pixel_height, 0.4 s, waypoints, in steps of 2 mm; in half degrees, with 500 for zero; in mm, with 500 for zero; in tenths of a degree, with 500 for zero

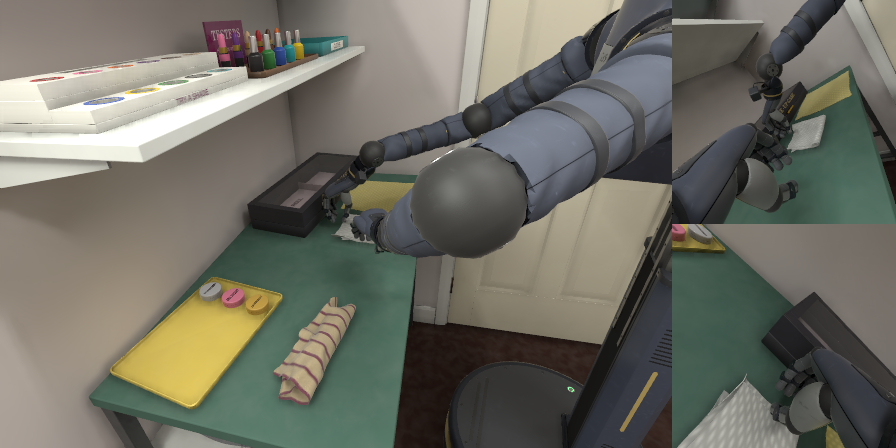R -23 523 943, 1 100 0, -98 0 20, 16, tips 15 31 124, 21 63 125, 4 62 125, -12 63 122, -28 65 109. L 67 461 705, -9 91 42, 19 43 -88, 20, tips 15 -29 124, 21 -64 125, 4 -65 125, -13 -65 122, -28 -67 109. Base. Camera 1021, -3 50 87, 100 6 0

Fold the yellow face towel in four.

R338211258500500504501t500500501i500500500m500501500r500500500l500499500 L375241280500502500500t500500500i500500500m500499500r500500500l500500500 B500500500
